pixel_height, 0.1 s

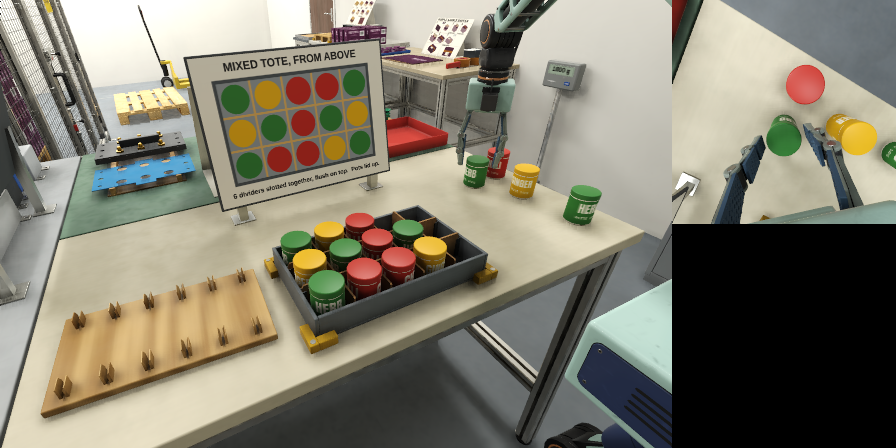R 341 360 866, 0 100 1, 94 0 -33, 68. Base. Camera 436, -2 53 85, 100 4 0

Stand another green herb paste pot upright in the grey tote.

R477157075500500500477 B500500500
